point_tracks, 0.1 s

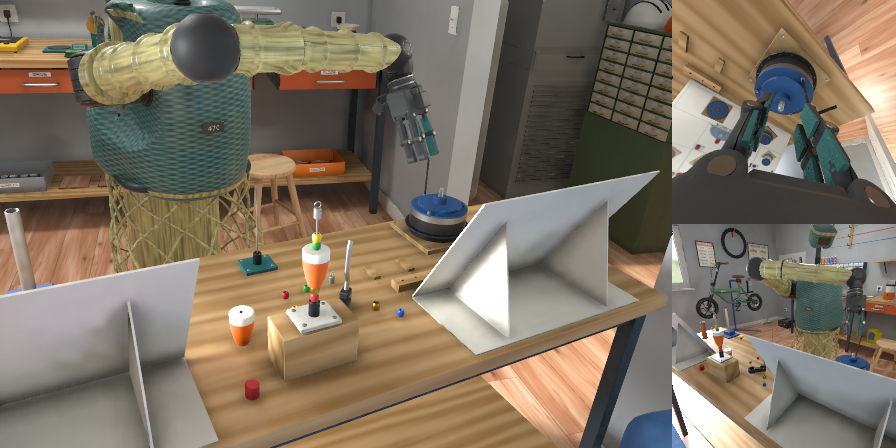R 199 -168 1321, 31 94 16, 61 -32 72, 39. Camera 613, 5 -90 -44
0: (406.0, 100.0, 1.302)
1: (414.3, 153.4, 1.300)
2: (427.2, 147.5, 1.342)

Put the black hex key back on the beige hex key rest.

0: (392.9, 108.0, 1.303)
1: (413.8, 157.8, 1.300)
2: (420.4, 150.4, 1.349)
